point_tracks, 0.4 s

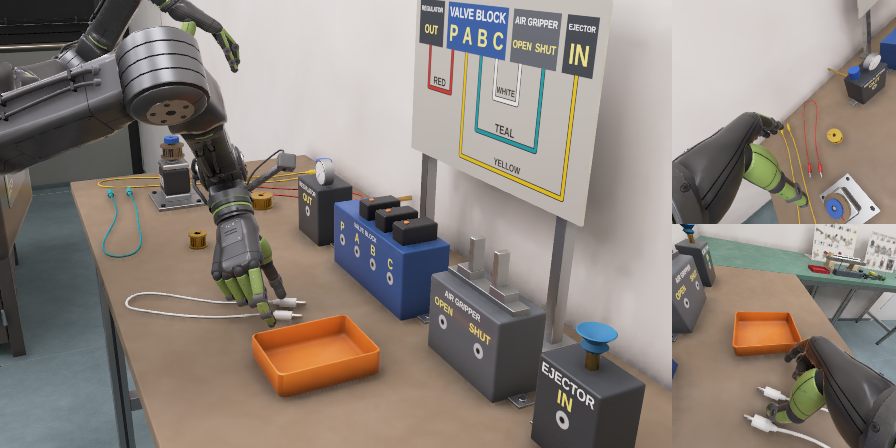R -87 116 1025, 42 86 28, -10 35 -93, 47, tips 13 5 123, 15 89 123, 6 43 74, -10 40 66, -21 39 59. L -269 -323 1467, 0 94 35, -97 9 -24, 96, tips 15 12 123, 21 -106 124, 4 -106 125, -13 -107 122, -28 -104 102. Base. Camera 508, 0 -93 -36
0: (236.4, 232.2, 0.991)
1: (278.8, 293.4, 1.056)
2: (270.4, 314.6, 0.994)
3: (0.013, 0.005, 0.123)
4: (0.015, 0.089, 0.123)
5: (0.006, 0.043, 0.074)
6: (-0.010, 0.040, 0.066)
7: (-0.021, 0.039, 0.059)
10: (201.0, 5.8, 1.425)
11: (176.1, 67.6, 1.453)
12: (232.9, 65.5, 1.481)
13: (0.015, 0.012, 0.123)
14: (0.021, -0.106, 0.124)
15: (0.004, -0.106, 0.125)
16: (-0.013, -0.107, 0.122)
17: (-0.028, -0.104, 0.102)
base: (0.000, 0.000, 0.000)

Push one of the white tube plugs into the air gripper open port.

0: (238.8, 243.5, 0.995)
1: (281.1, 303.9, 1.059)
2: (272.9, 325.4, 0.998)
4: (0.014, 0.089, 0.123)
10: (201.0, 5.9, 1.425)
11: (176.1, 67.6, 1.454)
12: (232.9, 65.5, 1.482)
